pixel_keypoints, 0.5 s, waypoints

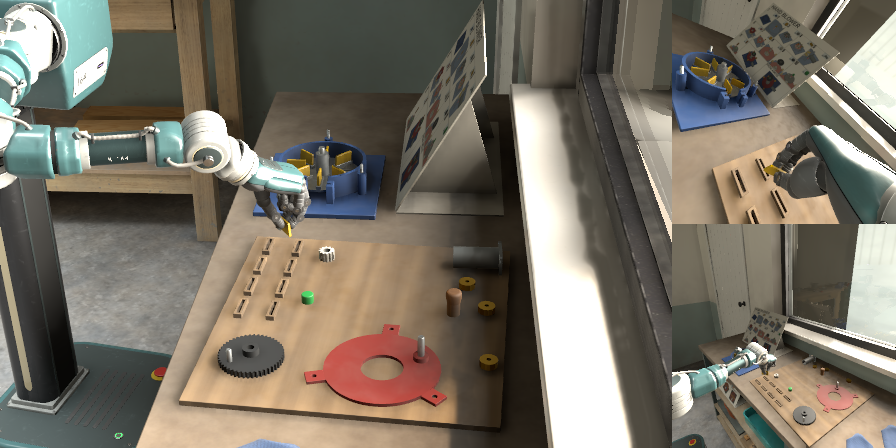R -84 -7 1759, 12 81 58, 89 -34 30, 0, tips 15 39 125, 24 53 126, 6 55 126, -10 42 56, -22 41 51. Base. Camera 906, -3 -88 -47

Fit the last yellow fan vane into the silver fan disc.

R470338568482423570488412573t501510497i499494498m500497499r499499501l501499501
